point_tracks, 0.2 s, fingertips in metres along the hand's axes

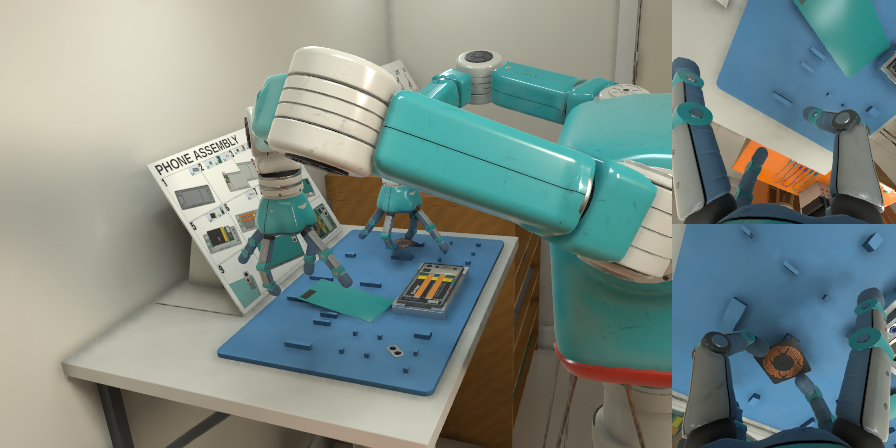R 129 40 1176, 9 94 33, -56 32 -76, 42, tips 0 -29 111, 90 0 113, 0 26 111, -91 0 113. L -63 76 862, 9 94 33, 59 -32 75, 59, tips 0 36 123, 96 0 108, 0 -37 124, -96 0 109. Base. Camera 480, -9 -94 -33
0: (397.4, 184.9, 1.136)
1: (408.2, 238.2, 1.200)
2: (393.1, 249.3, 1.152)
3 thumb: (0.000, -0.029, 0.111)
4 index: (0.090, 0.000, 0.113)
5 middle: (0.000, 0.026, 0.111)
6 ring: (-0.091, 0.000, 0.113)
10: (281.7, 196.3, 0.823)
11: (308.5, 265.8, 0.892)
12: (273.3, 286.8, 0.833)
13 thumb: (0.000, 0.036, 0.123)
14 index: (0.096, 0.000, 0.108)
15 middle: (0.000, -0.037, 0.124)
16 ring: (-0.096, 0.000, 0.109)
base: (0.000, 0.000, 0.000)

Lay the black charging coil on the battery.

0: (399.3, 180.8, 1.113)
1: (409.2, 235.6, 1.176)
2: (396.1, 246.4, 1.130)
3 thumb: (0.000, -0.028, 0.110)
4 index: (0.091, 0.000, 0.113)
5 middle: (0.000, 0.025, 0.110)
6 ring: (-0.093, 0.000, 0.112)
10: (281.6, 196.3, 0.823)
11: (308.4, 265.9, 0.892)
12: (273.3, 286.8, 0.833)
15 middle: (0.000, -0.037, 0.123)
16 ring: (-0.096, 0.000, 0.108)
